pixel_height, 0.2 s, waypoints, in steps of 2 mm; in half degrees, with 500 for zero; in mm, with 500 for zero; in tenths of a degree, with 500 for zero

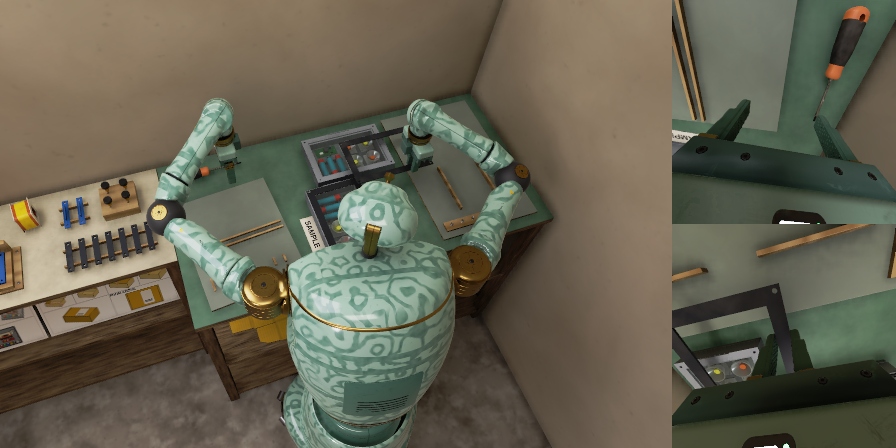R 290 1250 1004, 2 100 -1, 34 -1 -94, 19. L -252 1230 960, 0 100 0, -35 0 94, 90. Base. Camera 2138, 4 85 53, 100 -5 0

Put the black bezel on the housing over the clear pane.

R385163433500500501491 L227166454501500499500 B500500500
